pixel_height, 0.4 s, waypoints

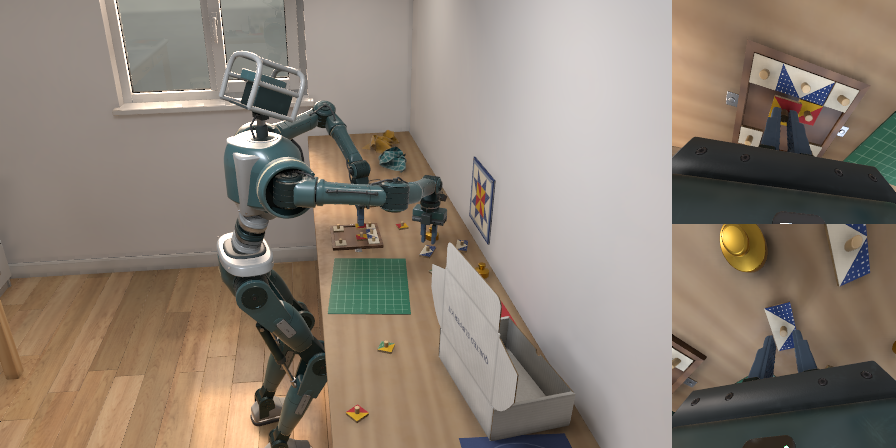R 297 973 1859, 0 100 0, 90 0 -43, 25. L 63 969 2012, 0 100 0, 16 0 -99, 10. Base. Camera 1026, -1 44 90, 100 3 0

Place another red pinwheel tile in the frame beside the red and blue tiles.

R427238054500500500500 L359224042500500500490 B500500500
